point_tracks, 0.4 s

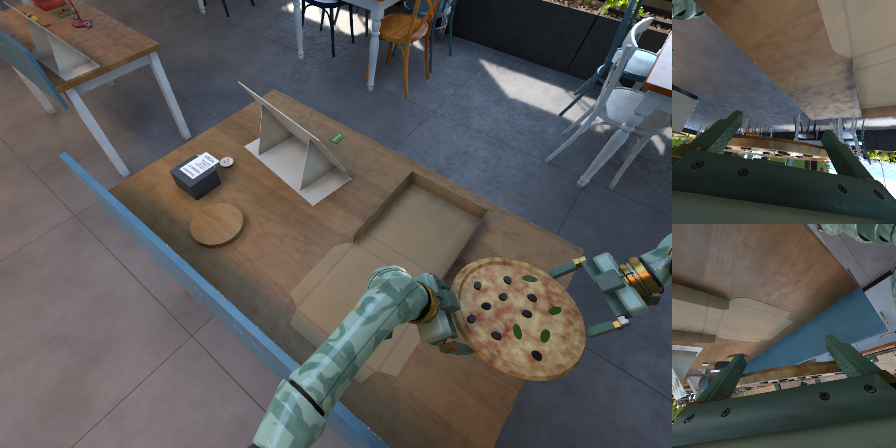R 447 163 688, -70 51 51, 14 79 -60, 110. L 232 182 667, 69 36 63, -12 -80 59, 110. Base. Camera 924, 0 -60 -80
0: (627.2, 279.5, 0.627)
1: (543.0, 276.2, 0.726)
2: (577.4, 337.2, 0.649)
10: (422.3, 304.5, 0.592)
11: (444.6, 286.9, 0.706)
12: (466.8, 351.7, 0.629)
base: (0.000, 0.000, 0.000)

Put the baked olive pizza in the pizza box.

0: (626.8, 279.8, 0.626)
1: (542.6, 276.4, 0.726)
2: (577.0, 337.5, 0.648)
10: (422.8, 304.6, 0.591)
11: (445.0, 287.0, 0.705)
12: (467.3, 351.7, 0.629)
base: (0.005, -0.012, 0.016)
